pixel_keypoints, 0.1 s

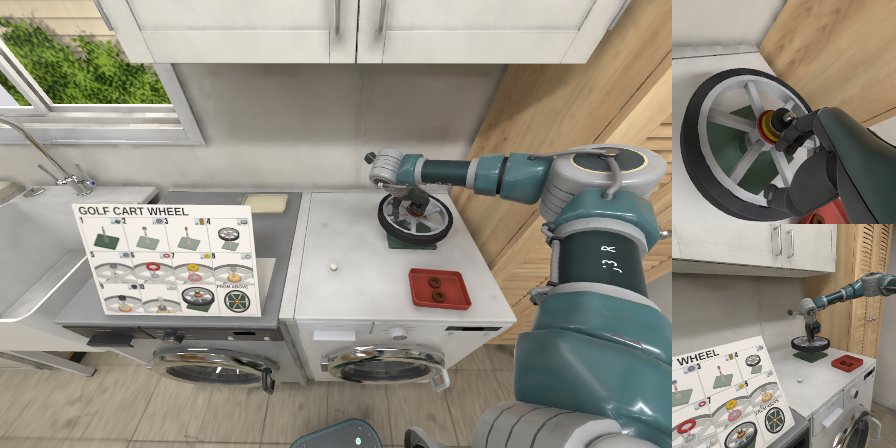R 213 -34 691, 4 69 72, 90 -33 27, 41, tips 15 18 124, 23 72 125, 6 76 125, -10 40 66, -21 39 59. Base. Camera 1453, 0 -70 -71

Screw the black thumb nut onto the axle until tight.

R589434494569488493588478497t500500500i501503500m500500500l500500500 B500500499
